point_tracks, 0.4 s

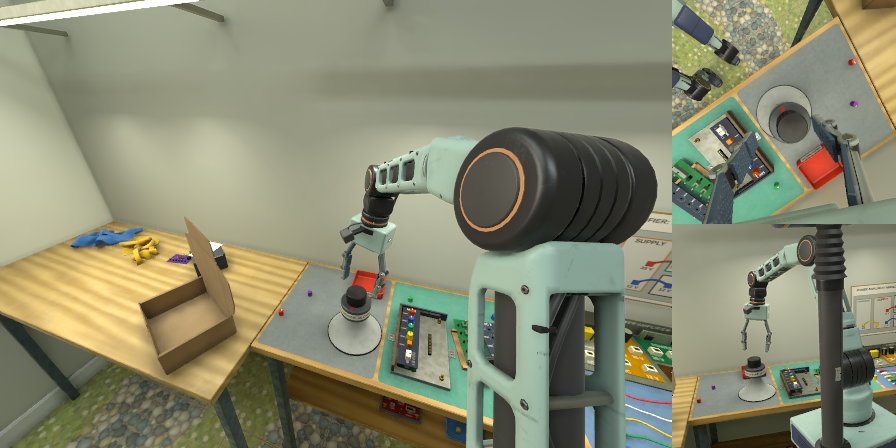R 66 152 667, -13 87 48, -79 -38 48, 84. Camera 673, 0 -88 -47
0: (368.0, 242.4, 0.610)
1: (376.4, 289.5, 0.642)
2: (343.8, 270.6, 0.692)

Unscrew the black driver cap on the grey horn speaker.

0: (362.9, 239.4, 0.630)
1: (380.0, 279.0, 0.677)
2: (342.4, 274.0, 0.697)
